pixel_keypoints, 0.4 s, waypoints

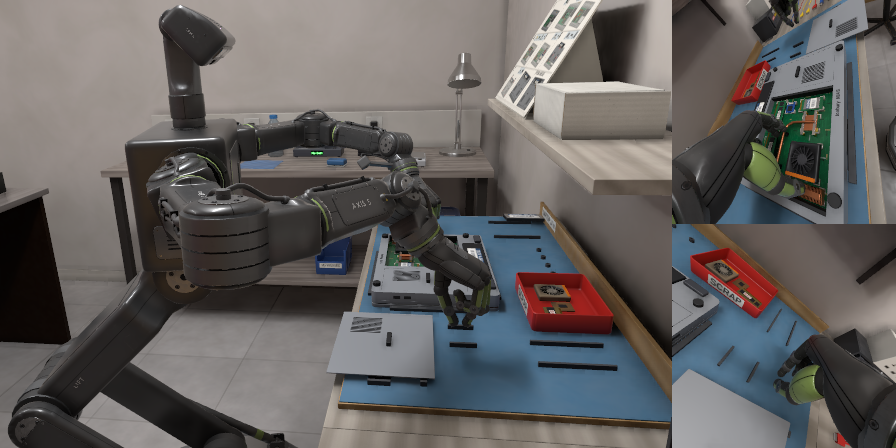R 193 146 844, 3 95 31, 99 2 -14, 0, tips 15 37 124, 16 56 126, 6 43 75, -10 40 66, -22 39 59. L 184 28 1267, 3 95 30, -47 -25 85, 82, tips 15 2 124, 24 -95 126, 6 -95 125, -10 -40 66, -21 -40 59. Base. Camera 485, -3 -95 -31

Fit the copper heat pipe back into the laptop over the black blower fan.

R626531500615639500631640500t500500500i500501500m500500500r500500500l500500500 L571440496569503505573527492t500500500i500500500m500500500r500500500l500501501
